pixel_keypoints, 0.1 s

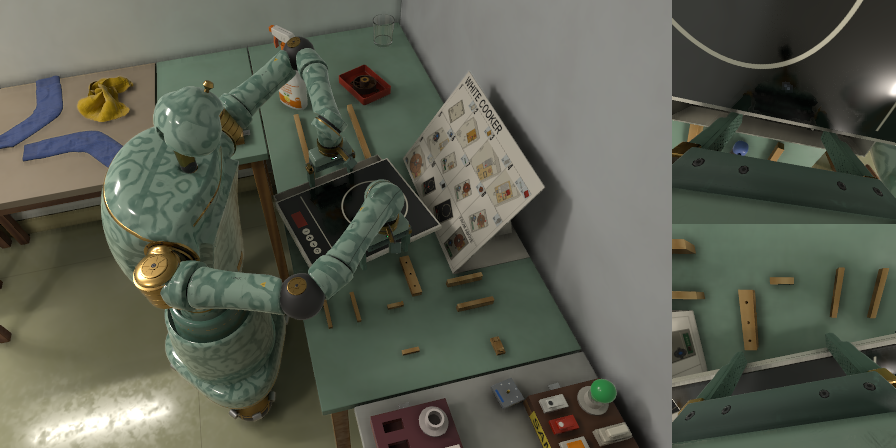R 122 80 1266, 7 66 75, -89 38 -24, 110. L -14 -134 1438, 2 57 82, -89 38 -24, 110. Base. Camera 1159, -5 -61 -79

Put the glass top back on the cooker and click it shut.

R543483516565514516520543517 L493377508474433506514409507 B500500500
